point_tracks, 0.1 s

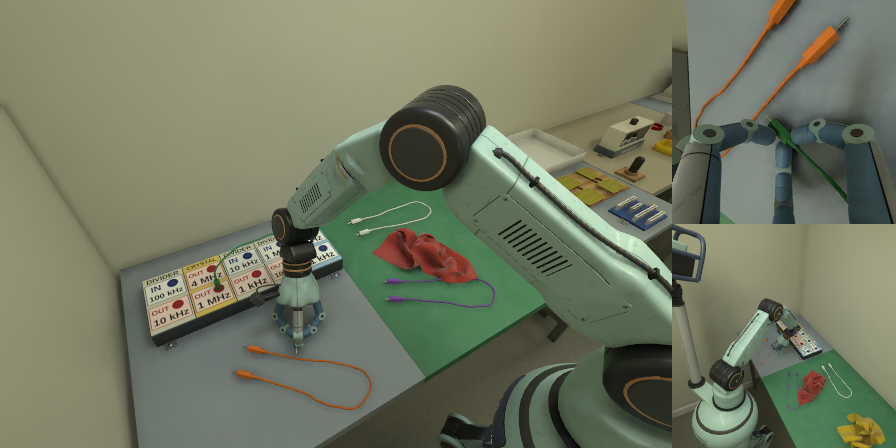R -76 246 727, 2 98 21, -6 -21 98, 13, tips 0 -19 131, 16 8 131, -7 3 132. Base. Camera 671, 1 -75 -66
0: (297.1, 285.2, 0.702)
1: (299.2, 341.8, 0.711)
2: (299.8, 333.5, 0.744)
3: (0.000, -0.019, 0.131)
4: (0.016, 0.008, 0.131)
5: (-0.007, 0.003, 0.132)
base: (0.000, 0.000, 0.000)

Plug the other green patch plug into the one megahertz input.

0: (297.1, 287.1, 0.705)
1: (299.6, 341.8, 0.720)
2: (300.0, 336.7, 0.740)
3: (0.000, -0.018, 0.131)
4: (0.012, 0.006, 0.129)
5: (-0.003, 0.002, 0.129)
